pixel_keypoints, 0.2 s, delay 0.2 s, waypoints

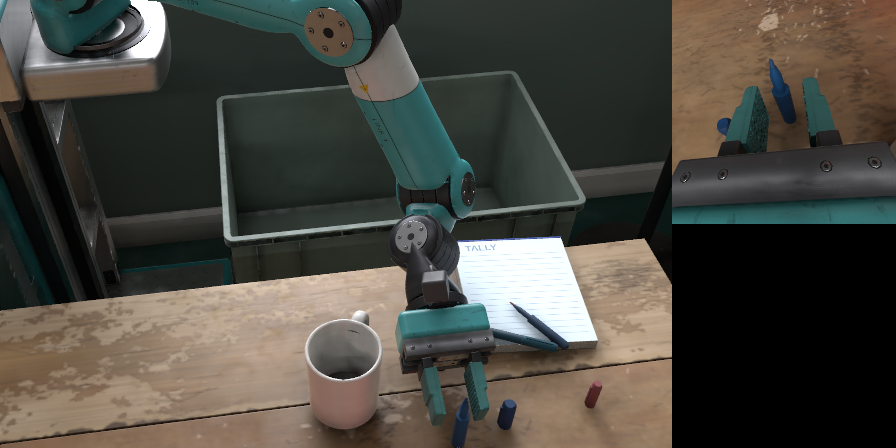R 126 189 799, 13 85 -51, -99 10 -8, 33. Camera 743, -1 -71 -70

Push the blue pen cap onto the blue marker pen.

R605560491650718515596727515
